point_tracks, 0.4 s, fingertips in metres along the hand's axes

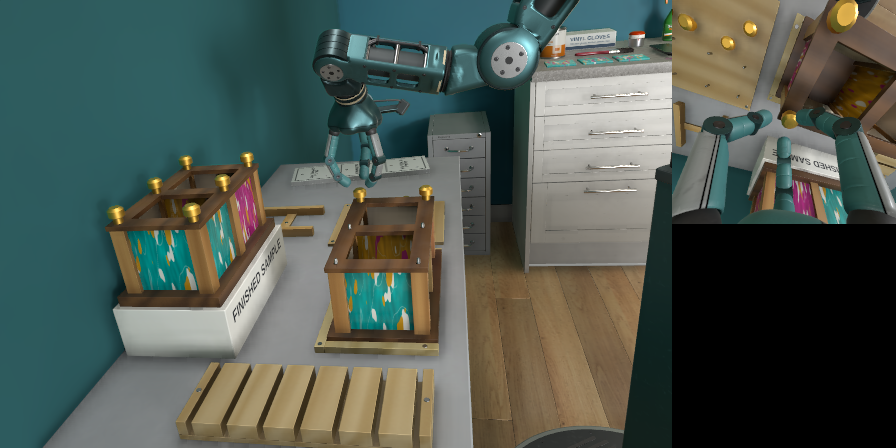R 45 -88 1043, 10 91 40, -32 41 -85, 34, tips 0 -25 152, 22 13 152, -22 13 152. Base. Camera 525, -11 -91 -40
0: (353.3, 112.8, 0.994)
1: (362.9, 171.2, 1.066)
2: (354.7, 181.0, 1.020)
3 thumb: (0.000, -0.025, 0.152)
4 index: (0.022, 0.013, 0.152)
5 middle: (-0.022, 0.013, 0.152)
base: (0.000, 0.000, 0.000)

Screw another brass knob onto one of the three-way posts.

0: (371.7, 118.9, 1.072)
1: (372.5, 173.8, 1.146)
2: (380.6, 182.2, 1.090)
3 thumb: (0.000, -0.028, 0.152)
4 index: (0.026, 0.014, 0.152)
5 middle: (-0.025, 0.015, 0.152)
base: (0.000, 0.000, 0.001)
